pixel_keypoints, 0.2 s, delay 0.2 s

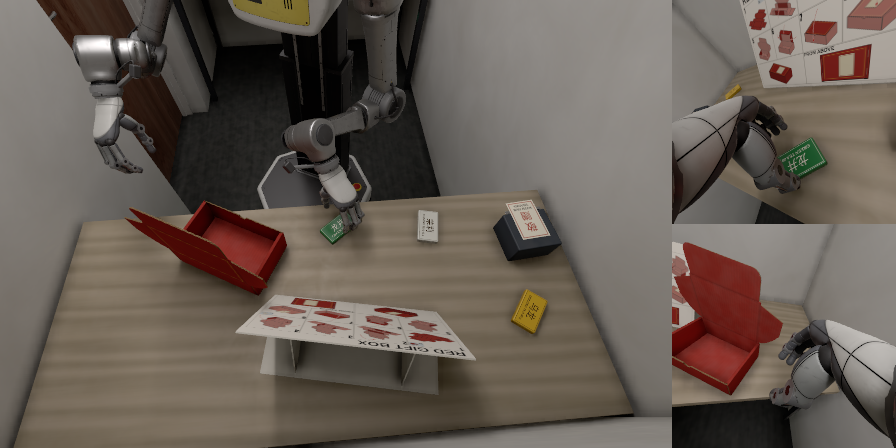R -475 -163 860, 33 55 77, -35 83 -44, 49, tips 13 18 134, 25 84 136, 6 83 135, -11 84 131. L 1 -21 949, -5 52 85, -67 -65 36, 76, tips 11 -5 134, 25 -97 136, 7 -97 135, -11 -98 132. Base. Camera 899, -1 -48 -88

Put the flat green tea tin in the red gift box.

R267343500317383502299418498t499500500i500500500m500500500r500500500 L502449505487471506513506502t500500500i500500500m500500500r500500500 B500500500
